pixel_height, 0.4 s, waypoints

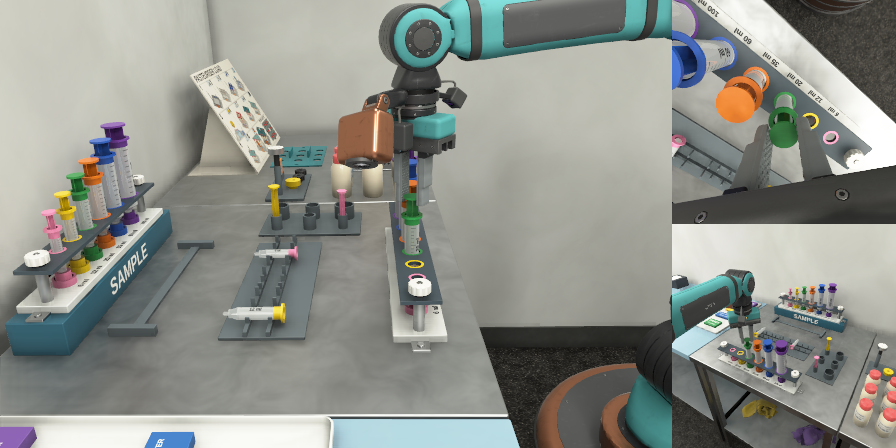R 103 276 820, 0 100 0, 76 0 -65, 24. Camera 430, -1 36 93, 100 4 0

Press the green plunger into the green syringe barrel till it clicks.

R412202142501499499476
